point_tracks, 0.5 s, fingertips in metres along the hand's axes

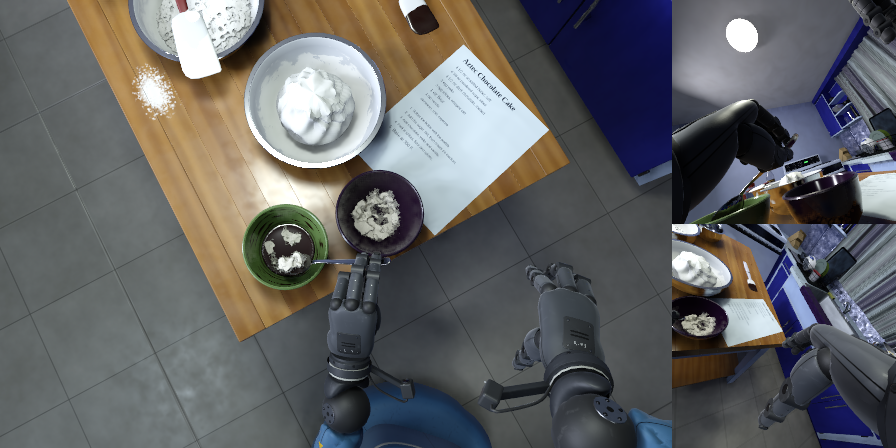R 251 120 736, 0 15 99, 29 -95 14, 96, tips 17 -13 122, 29 106 124, 6 107 125, -18 107 121. L 52 59 845, 18 -89 42, 15 45 88, 0, tips 17 -41 123, 24 -56 124, 6 -51 124, -14 -43 56. Camera 976, 0 -15 -99
0: (568.1, 317.5, 0.618)
1: (520.0, 360.7, 0.728)
2: (541.4, 273.0, 0.745)
3 thumb: (0.017, -0.013, 0.122)
4 index: (0.029, 0.106, 0.124)
5 middle: (0.006, 0.107, 0.125)
6 ring: (-0.018, 0.107, 0.121)
10: (356.5, 342.6, 0.794)
11: (370.8, 265.6, 0.854)
12: (369.5, 260.4, 0.836)
13 thumb: (0.017, -0.041, 0.123)
14 index: (0.024, -0.056, 0.124)
15 middle: (0.006, -0.051, 0.124)
16 ring: (-0.014, -0.043, 0.056)

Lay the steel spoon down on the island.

0: (568.0, 317.6, 0.618)
1: (519.8, 360.7, 0.728)
2: (541.3, 273.0, 0.745)
10: (337.4, 335.3, 0.777)
11: (364.5, 267.4, 0.851)
12: (362.5, 259.7, 0.836)
13 thumb: (0.019, -0.066, 0.111)
14 index: (0.023, -0.043, 0.118)
15 middle: (0.006, -0.036, 0.115)
16 ring: (-0.013, -0.043, 0.056)
